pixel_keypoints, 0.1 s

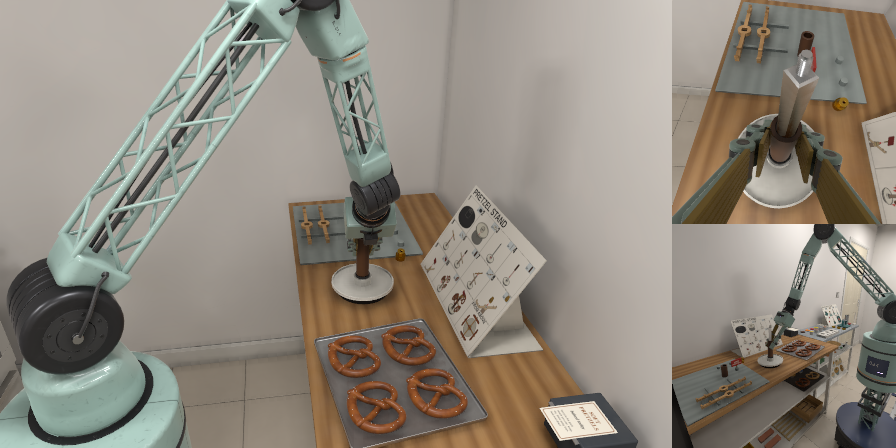R 75 66 1413, -3 41 91, 100 -4 5, 34. Base. Camera 862, -2 -88 -47

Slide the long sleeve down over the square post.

R529508501512535500538533501 B500500500
